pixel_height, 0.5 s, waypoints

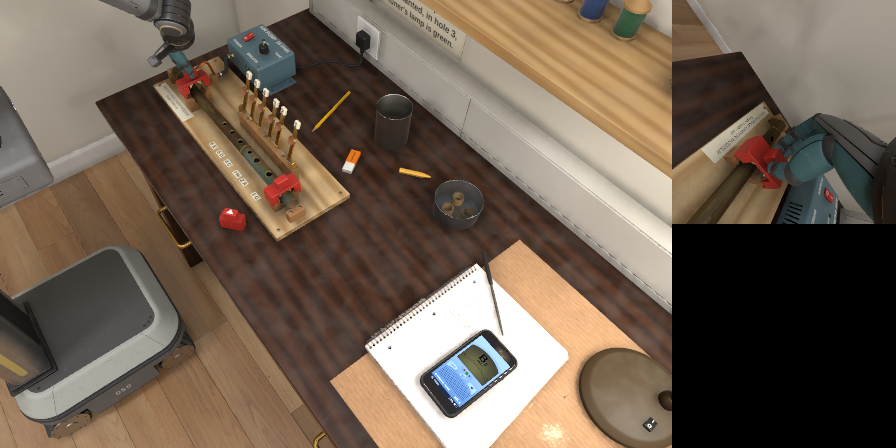R -336 787 944, 23 97 1, -60 13 79, 11, tips 13 27 104, 18 50 106, 4 51 105. Base. Camera 884, 0 83 56, 100 0 0

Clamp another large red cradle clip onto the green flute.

R191078082508500506489t501513496i499491497m500495498 B500500500
